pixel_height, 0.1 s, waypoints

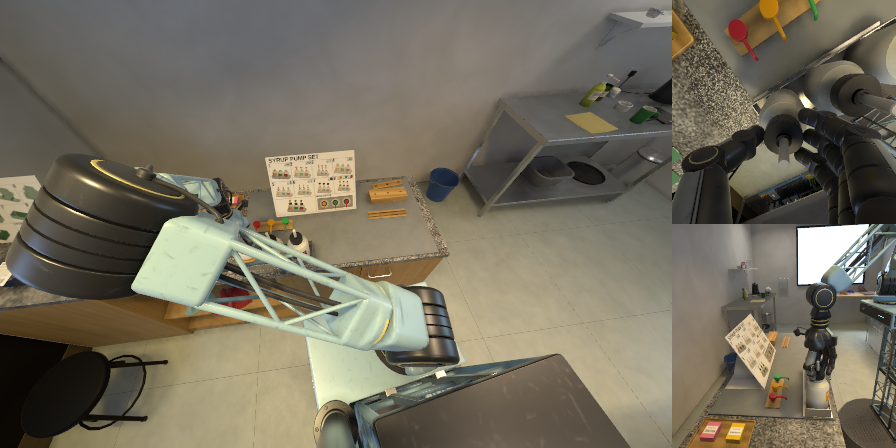R -372 766 460, 0 100 0, 90 0 -45, 51, tips 0 -38 176, 30 26 177, 0 36 179, -30 27 177. Base. Camera 940, 0 81 58, 100 0 0

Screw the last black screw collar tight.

R241241174500453500511t500493499i500510500m500506499r500510500 B500500500
